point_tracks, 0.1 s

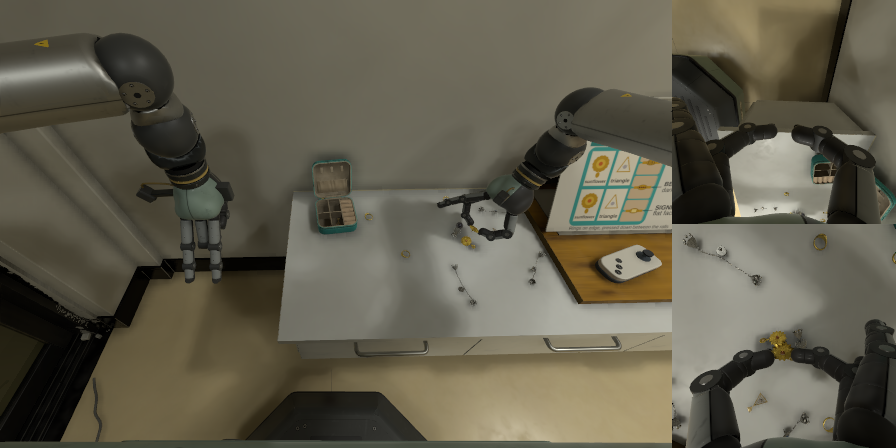R 328 12 688, -43 68 59, -65 -69 32, 17, tips 0 -19 129, 23 92 138, 0 15 131, -23 91 139. L -226 19 565, 0 63 78, 1 -78 63, 14, tips 0 17 129, 23 -103 129, 0 -15 131, -23 -103 129. Base. Head 0 50. Camera 578, 0 -64 -77
0: (512.2, 190.1, 0.616)
1: (478.6, 233.2, 0.682)
2: (466.3, 222.6, 0.693)
3: (0.000, -0.019, 0.129)
4: (0.023, 0.092, 0.138)
5: (0.000, 0.015, 0.131)
6: (-0.023, 0.091, 0.139)
10: (197.0, 188.4, 0.471)
11: (222.0, 225.8, 0.575)
12: (217.4, 239.7, 0.554)
13: (0.000, 0.017, 0.129)
14: (0.023, -0.103, 0.129)
15: (0.000, -0.015, 0.131)
16: (-0.023, -0.103, 0.129)
base: (0.000, 0.000, 0.000)
head: (0.001, 0.874)

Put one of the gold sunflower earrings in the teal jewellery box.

0: (486.9, 183.9, 0.610)
1: (455.7, 225.8, 0.682)
2: (448.0, 220.2, 0.688)
3: (0.000, -0.017, 0.128)
4: (0.023, 0.091, 0.138)
5: (0.000, 0.013, 0.130)
6: (-0.023, 0.095, 0.136)
10: (196.9, 188.5, 0.472)
11: (221.9, 225.9, 0.575)
12: (217.4, 239.8, 0.554)
13: (0.000, 0.017, 0.128)
head: (-0.001, 0.874)
